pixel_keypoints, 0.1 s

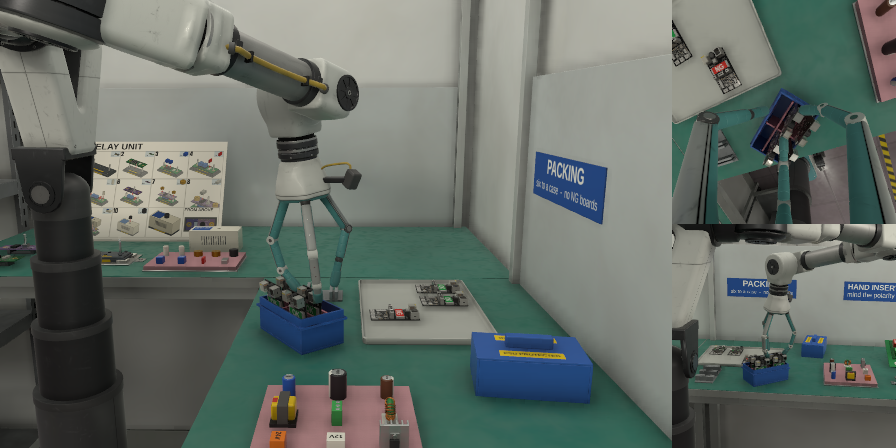R -31 98 888, 11 96 27, -81 25 -53, 54, tips 0 -33 199, 29 16 200, -29 16 199. Camera 1162, 0 -98 -20

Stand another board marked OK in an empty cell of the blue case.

R470478499500577500459601498t500498500i500501500m500501500
